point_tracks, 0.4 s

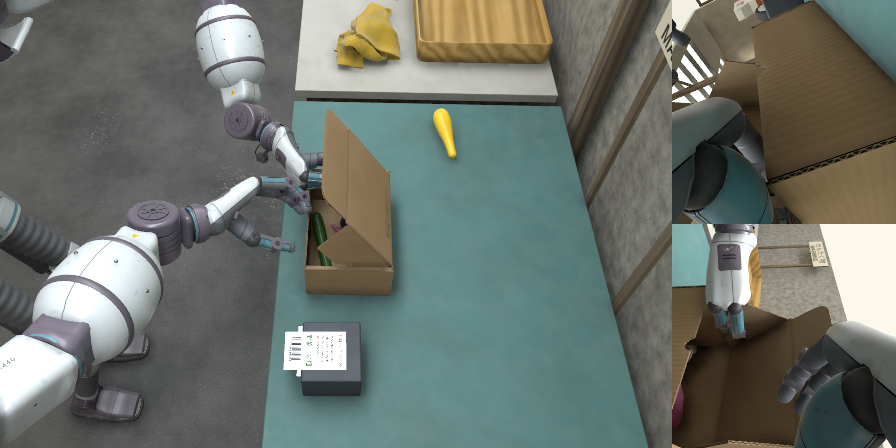R -79 3 1155, 84 40 36, 29 -90 32, 54, tips 22 21 153, 30 96 154, 6 94 154. L 25 -109 1372, 99 8 13, -3 -72 70, 0, tips 21 -43 152, 30 -60 154, 6 -63 154. Base. Camera 1168, 0 -58 -81
0: (231.7, 197.1, 1.112)
1: (284.8, 243.1, 1.144)
2: (297.6, 206.2, 1.167)
3: (0.022, 0.021, 0.153)
4: (0.030, 0.096, 0.154)
5: (0.006, 0.094, 0.154)
10: (290.9, 167.0, 1.357)
11: (346.3, 169.2, 1.379)
12: (346.7, 175.3, 1.365)
13: (0.021, -0.043, 0.152)
14: (0.030, -0.060, 0.154)
15: (0.006, -0.063, 0.154)
base: (0.000, 0.000, 0.000)

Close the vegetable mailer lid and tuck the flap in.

0: (227.6, 149.6, 1.015)
1: (263.0, 215.1, 1.070)
2: (294.0, 174.4, 1.085)
3: (0.022, 0.014, 0.153)
4: (0.030, 0.101, 0.154)
5: (0.006, 0.102, 0.154)
10: (291.1, 167.4, 1.357)
11: (346.4, 169.6, 1.380)
12: (346.8, 175.7, 1.366)
13: (0.023, -0.057, 0.148)
14: (0.030, -0.053, 0.150)
15: (0.006, -0.060, 0.152)
